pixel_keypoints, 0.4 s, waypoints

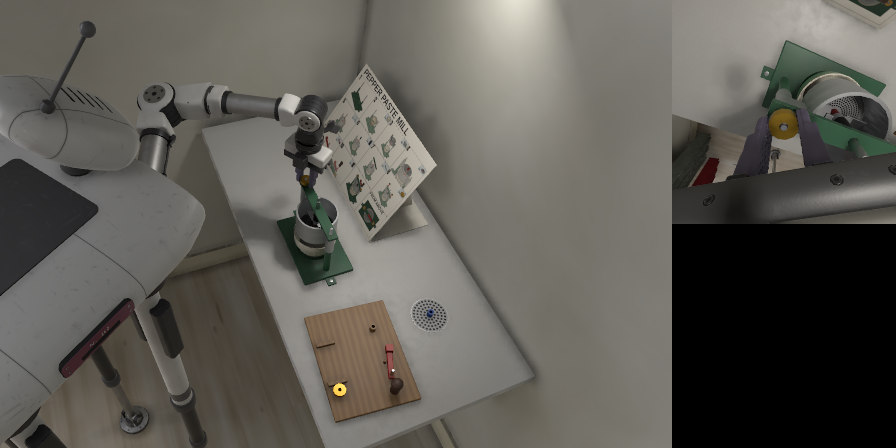R -77 -115 1495, -9 61 79, 84 47 -26, 27. Camera 1304, 9 -61 -79

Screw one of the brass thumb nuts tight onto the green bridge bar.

R472382499469427500470436500
